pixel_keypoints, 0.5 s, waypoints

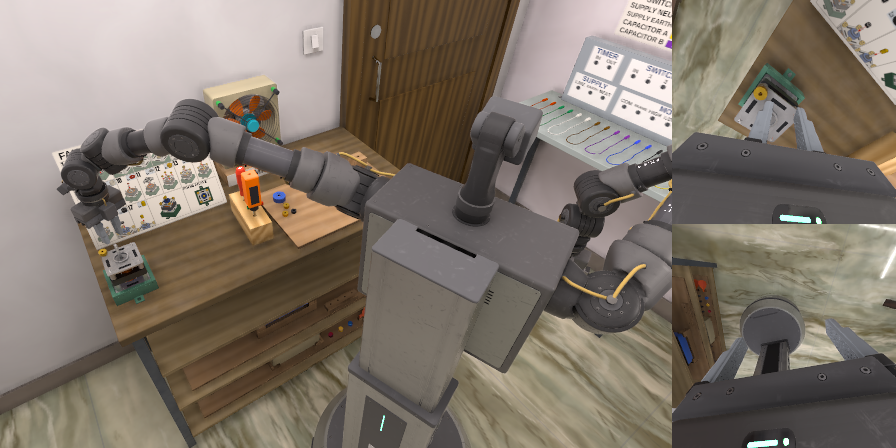R 559 145 1118, -2 74 68, 81 41 -42, 110. L -589 27 1115, -3 74 67, 49 -58 65, 30. Base. Camera 1762, 2 -74 -67

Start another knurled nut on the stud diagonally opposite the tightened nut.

R728533500685564500735598500 L329404606343447602334466596 B500500500
